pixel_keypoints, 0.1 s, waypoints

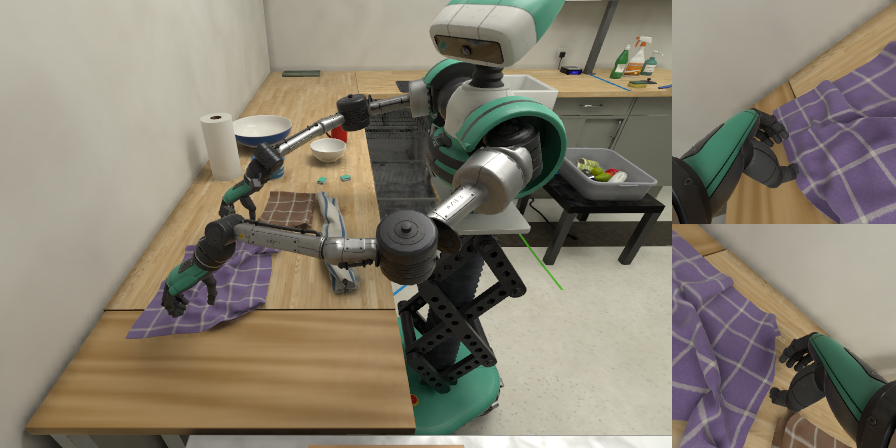R -276 -4 1037, 3 82 57, -100 1 3, 42, tips 15 18 124, 21 75 125, 4 76 125, -12 76 122, -27 78 110. L -305 169 781, 2 81 58, 100 -7 7, 42, tips 15 -18 124, 21 -76 125, 4 -76 125, -12 -76 121, -28 -78 109. Base. Camera 1557, -1 -82 -57

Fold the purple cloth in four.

R398460511417512511393513510t500499500i500500500m500500500r500500500l500500500 L347577518377633516346638514t500501500i500500500m500500500l500500500 B499500500
